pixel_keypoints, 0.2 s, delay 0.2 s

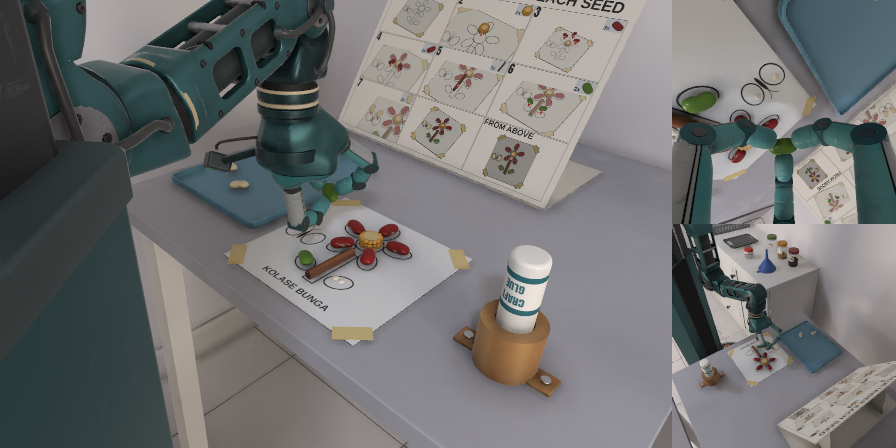R -7 -34 652, 27 44 86, 36 -87 33, 18, tips 0 -17 135, 15 9 135, -15 8 135. Base. Camera 366, 3 -85 -52

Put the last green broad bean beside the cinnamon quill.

R459382462492488464495463462t500502499i497497498m504496498 B500500500
